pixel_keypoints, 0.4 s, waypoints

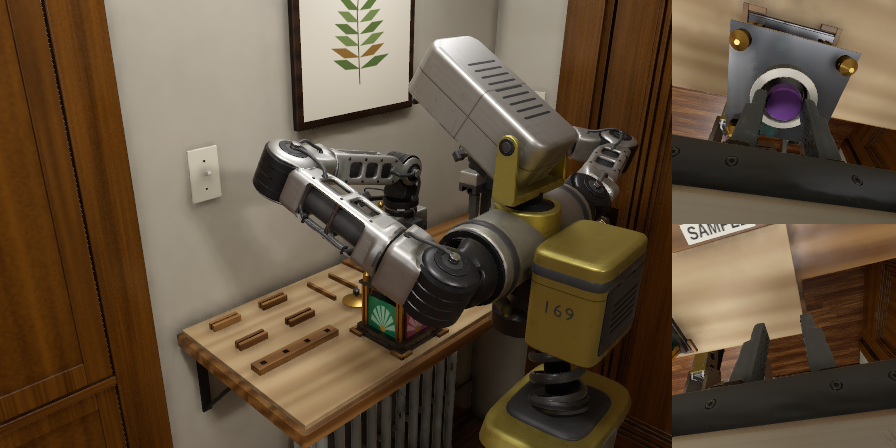R 339 -17 1414, 2 93 37, 74 -26 62, 33. L 129 88 1213, 2 93 38, 74 -27 62, 35. Base. Camera 702, -2 -93 -37

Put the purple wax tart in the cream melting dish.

R644415500 L563484501570559499554571503 B500500500
